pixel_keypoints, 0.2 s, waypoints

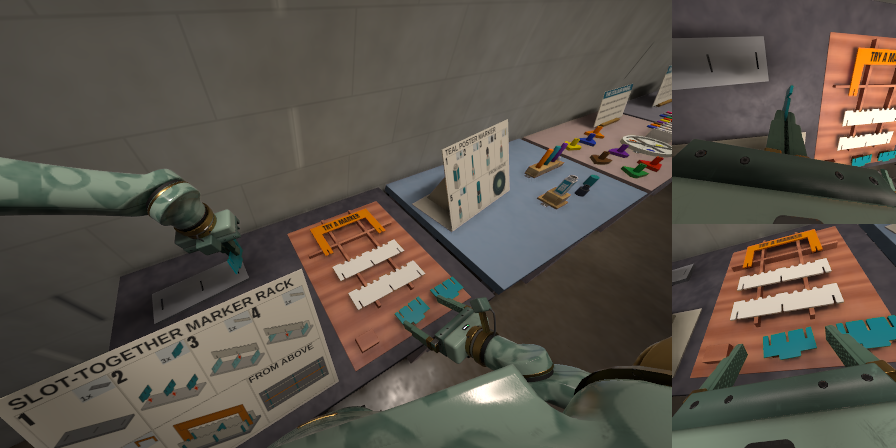R 225 222 559, -45 -11 88, 84 -39 38, 110. L -251 66 545, 13 52 84, 95 -31 5, 2. Base. Camera 628, 0 -69 -73

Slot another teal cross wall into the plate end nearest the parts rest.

R636671500 L360511525387543526381547523 B500500500
